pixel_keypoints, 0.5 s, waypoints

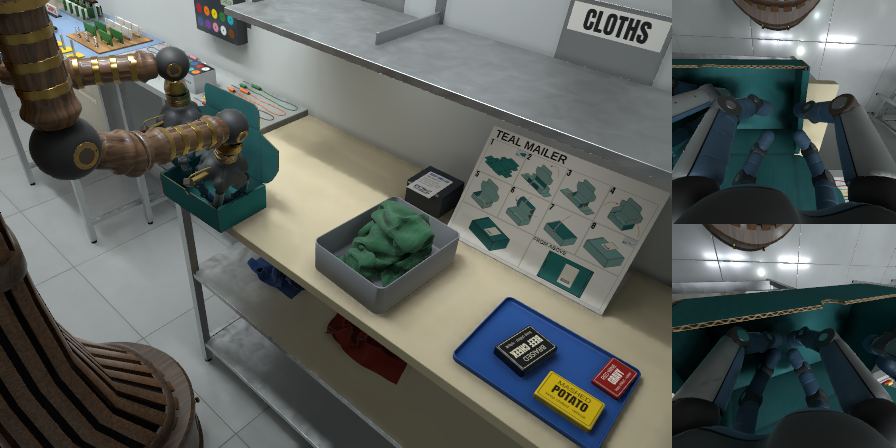R -321 -72 1455, -28 55 79, 1 -82 57, 19, tips 0 -19 178, 20 0 179, 0 20 179, -20 0 179. L -406 -174 1474, -3 76 65, -100 2 -7, 48, tips 0 32 177, 35 0 178, 0 -35 179, -34 0 178. Base. Camera 1733, 4 -79 -61

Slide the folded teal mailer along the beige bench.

R387422502382474499384451504t500487506i500500500m500500500r500500500 L347357508341413508369413507t500512508i500500500m500500500r499499502 B500500500
